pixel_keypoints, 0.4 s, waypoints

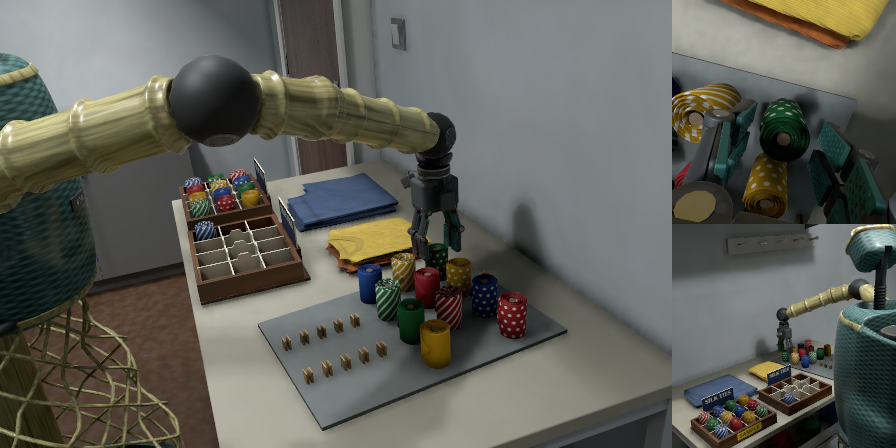R 206 43 1196, 10 91 40, 92 -23 30, 62. Base. Camera 630, -9 -91 -41

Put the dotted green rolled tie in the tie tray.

R597449500585537502613524498 B500500500
